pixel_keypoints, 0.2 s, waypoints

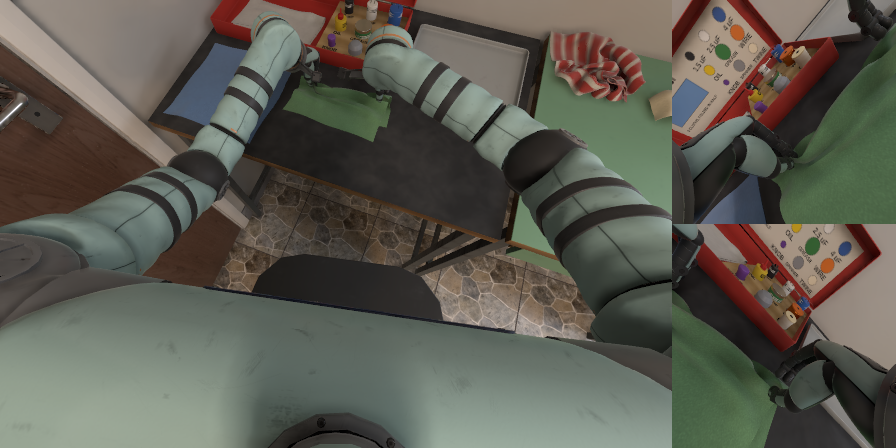R 111 -314 628, 1 30 96, 35 -89 27, 15, tips 13 29 102, 18 54 104, 4 58 104. L -61 -365 668, 1 29 96, -36 89 -27, 0, tips 10 -38 103, 19 -43 106, 4 -53 104. Base. Head 8 66. Camera 548, -2 -30 -95

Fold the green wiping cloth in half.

R554235491541316490546295495t499491503i500504501m500500501 L470221500t507473484i496524487m500509496 B500500500
